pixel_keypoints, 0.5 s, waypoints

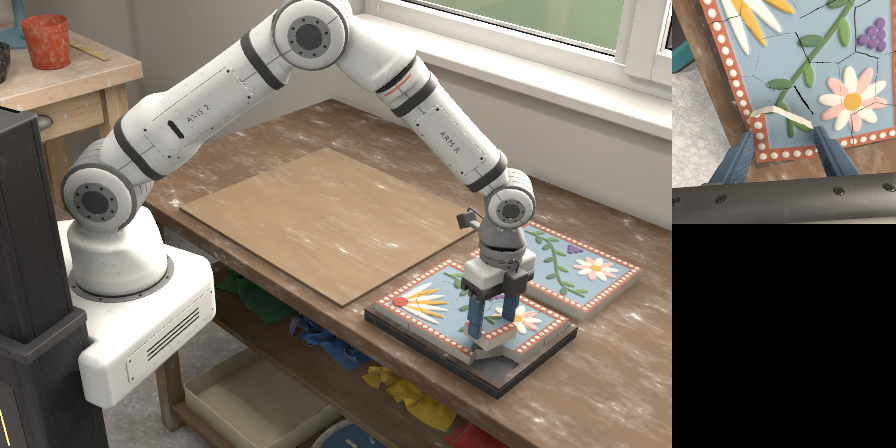R 247 155 1302, -1 86 51, 82 -28 50, 63. Base. Camera 873, 1 -86 -51

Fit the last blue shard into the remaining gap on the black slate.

R670576481648688480675658483 B500500500
